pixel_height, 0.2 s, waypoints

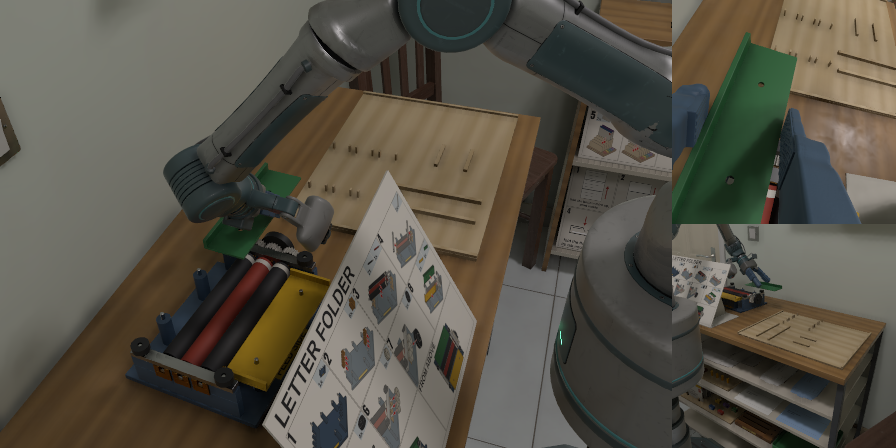R -117 675 832, 25 70 67, 93 3 -38, 68. Base. Camera 816, -2 65 76, 100 3 0

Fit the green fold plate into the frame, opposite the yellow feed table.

R242224146500498501488 B500501500
